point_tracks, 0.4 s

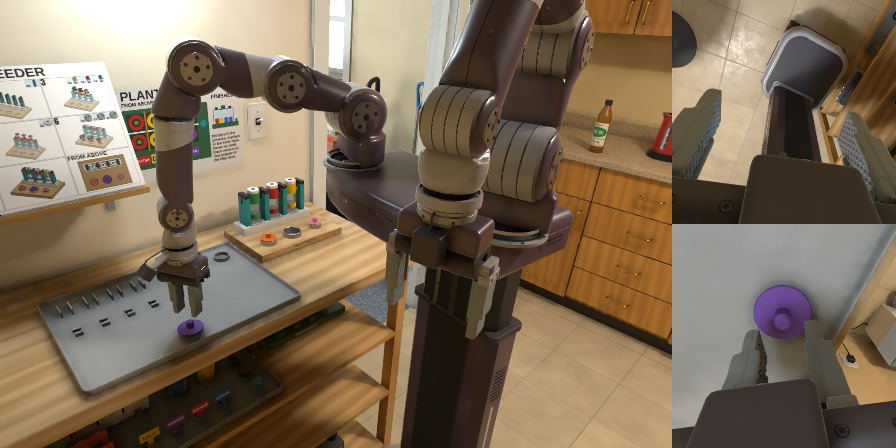R -316 177 991, -3 90 43, 95 15 -26, 32. L 117 100 558, -2 90 43, -79 -28 54, 94. Base. Camera 1538, 3 -91 -42
0: (180.4, 257.1, 0.940)
1: (176.2, 303.8, 0.998)
2: (197.6, 308.7, 0.984)
10: (444.9, 215.1, 0.507)
11: (391.7, 289.5, 0.589)
12: (478.2, 325.0, 0.527)
base: (0.000, 0.000, 0.000)

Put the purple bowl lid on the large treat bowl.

0: (181.8, 265.5, 0.951)
1: (177.3, 311.4, 1.008)
2: (198.5, 316.4, 0.995)
10: (444.6, 215.3, 0.507)
11: (391.5, 289.7, 0.589)
12: (478.0, 325.2, 0.527)
